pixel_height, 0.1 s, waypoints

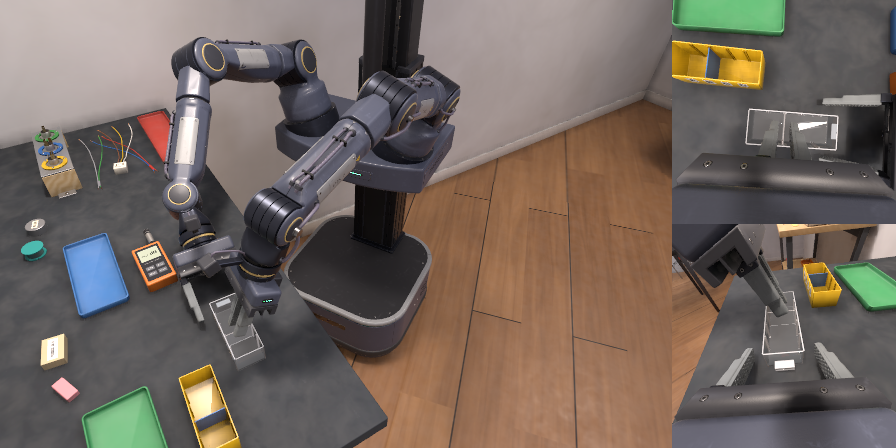R -207 684 549, 42 52 -74, -87 0 -49, 85. L -168 654 484, -34 92 -19, -49 0 87, 15. Camera 704, 0 66 75, 100 0 0

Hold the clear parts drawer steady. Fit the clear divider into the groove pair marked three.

R223302024501501500500 L238308086499500500525
